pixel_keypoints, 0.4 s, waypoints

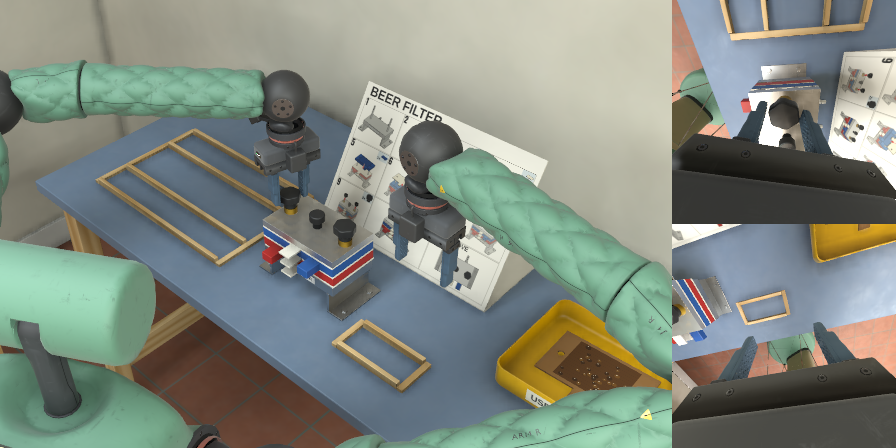R 135 62 1337, 1 78 63, 72 43 -55, 80. L -86 -57 1616, 1 78 63, 87 -32 38, 47. Camera 1145, -1 -78 -63

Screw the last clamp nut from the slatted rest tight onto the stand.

R590467500 L450374500465440505441466495
